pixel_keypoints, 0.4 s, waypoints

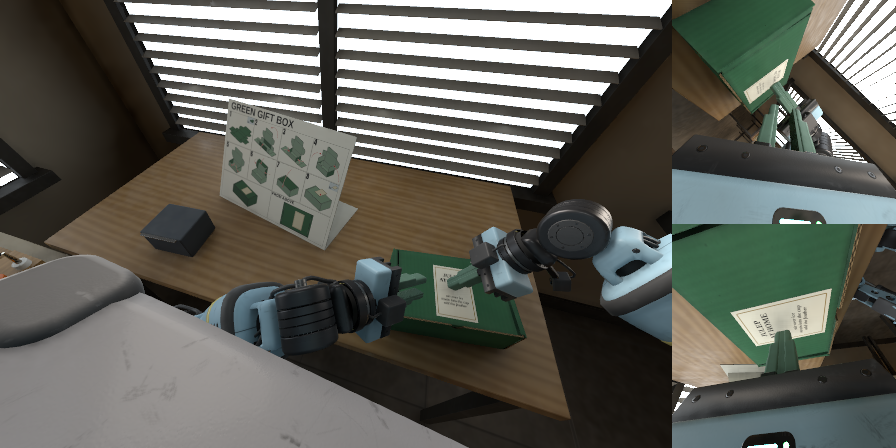R 239 118 482, -41 54 73, -18 74 -65, 0. L 137 107 414, 83 -4 55, 11 -97 -24, 17. Base. Head 22 48. Camera 541, 0 -67 -74

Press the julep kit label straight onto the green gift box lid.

R672557507616588505617601505 L487551553546525545543554544 B500500500
